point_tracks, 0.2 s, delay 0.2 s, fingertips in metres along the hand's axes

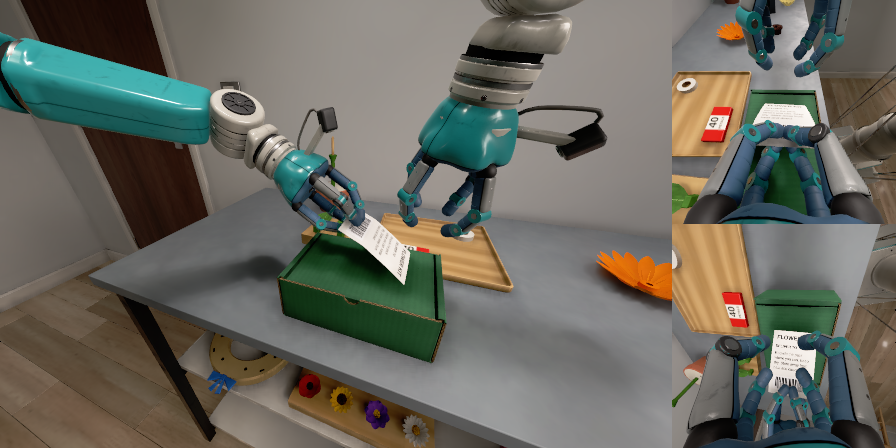R 119 -15 279, -6 74 66, -92 22 -34, 44, tips 0 -29 123, 29 0 123, 0 29 123, -28 0 123. L 26 -5 322, 78 63 2, 15 -14 -98, 0, tips 0 7 121, 8 0 122, 0 -6 123, -7 0 123. Base. Head 8 27. Camera 303, 0 -89 -46
0: (477.5, 106.3, 0.199)
1: (449.7, 206.3, 0.290)
2: (410.1, 216.8, 0.268)
3 thumb: (0.000, -0.029, 0.123)
4 index: (0.029, 0.000, 0.123)
5 middle: (0.000, 0.029, 0.123)
6 ring: (-0.028, 0.000, 0.123)
10: (287.6, 166.8, 0.319)
11: (354.4, 218.6, 0.312)
12: (351.2, 220.8, 0.332)
13 thumb: (0.000, 0.007, 0.121)
14 index: (0.008, 0.000, 0.122)
15 middle: (0.000, -0.006, 0.123)
16 ring: (-0.007, 0.000, 0.123)
base: (0.000, 0.000, 0.000)
head: (0.148, 0.479)

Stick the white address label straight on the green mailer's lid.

0: (477.4, 106.4, 0.199)
1: (449.7, 206.3, 0.290)
2: (410.0, 216.8, 0.268)
5 middle: (0.000, 0.028, 0.123)
10: (280.1, 190.4, 0.339)
11: (343.2, 239.1, 0.334)
12: (340.8, 240.1, 0.353)
13 thumb: (-0.001, 0.001, 0.118)
14 index: (0.004, 0.004, 0.120)
15 middle: (0.000, 0.005, 0.117)
16 ring: (0.003, 0.000, 0.117)
head: (0.146, 0.479)
